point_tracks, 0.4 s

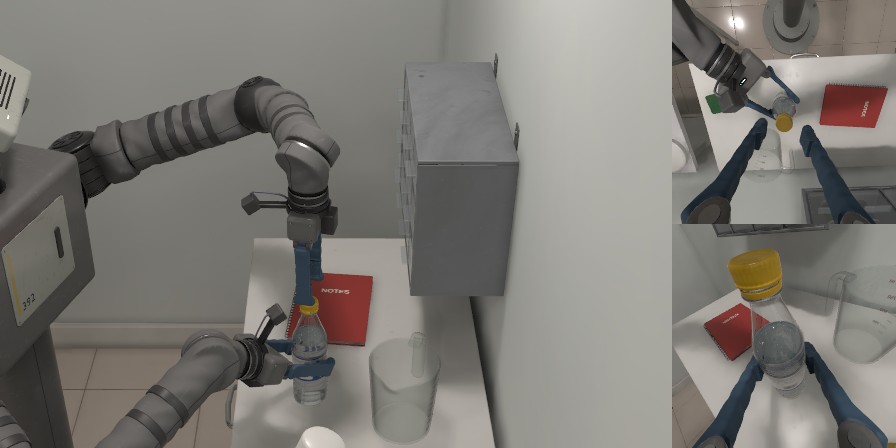R -43 233 1808, 62 8 78, 70 40 -59, 56. L -45 100 1715, -1 83 56, 21 -55 81, 52. Camera 1299, 0 -83 -56
0: (264.6, 357.7, 1.714)
1: (295.8, 345.9, 1.831)
2: (325.6, 366.8, 1.786)
10: (307.5, 223.5, 1.647)
11: (313.0, 270.4, 1.744)
12: (302.9, 296.4, 1.685)

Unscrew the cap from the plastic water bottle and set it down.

0: (264.6, 357.8, 1.714)
1: (297.5, 347.2, 1.828)
2: (323.7, 365.5, 1.789)
10: (308.0, 236.5, 1.661)
11: (313.0, 283.2, 1.756)
12: (303.9, 307.3, 1.703)
